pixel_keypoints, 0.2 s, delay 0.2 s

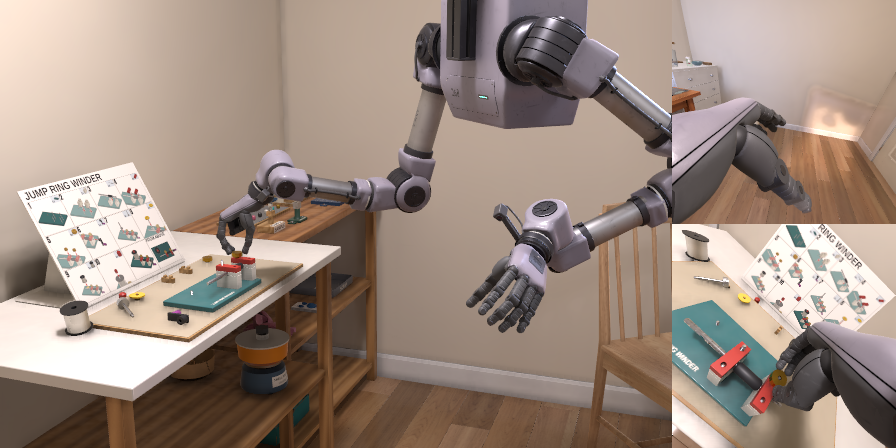R -238 60 1963, 1 97 24, -97 -4 22, 21, tips 12 28 124, 22 65 125, 5 63 124, -12 43 56, -28 40 51. L 237 136 1336, -69 72 0, -7 -6 100, 96, tips 15 12 123, 26 -105 124, 5 -106 125, -16 -106 122, -40 -102 103. Base. Camera 619, -2 -97 -24

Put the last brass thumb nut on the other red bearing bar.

R399446497412520496389518498t502492500i501509500m500509501r500498508l500498507 L693544500 B500500500
